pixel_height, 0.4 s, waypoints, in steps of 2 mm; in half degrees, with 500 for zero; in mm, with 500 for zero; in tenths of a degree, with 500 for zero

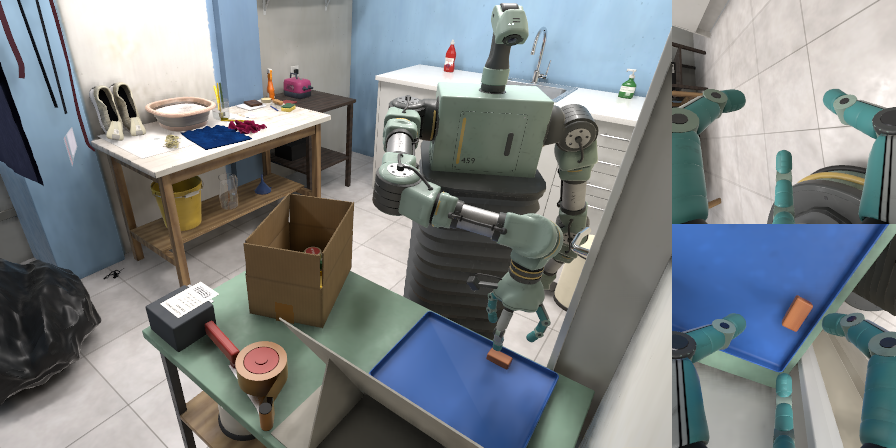R 373 653 680, 0 100 0, 67 0 75, 78, tips 0 -47 147, 41 24 146, -40 23 146. L 753 1091 1448, 0 61 79, 85 43 -32, 80, tips 0 48 147, 41 -24 146, -42 -24 146. Base. Camera 1544, 1 50 87, 100 -1 0

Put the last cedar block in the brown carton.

R497360402500498500501t500500500i500500500m500500500 L512278227500500500501t500499500i500500500m500500500 B500500500
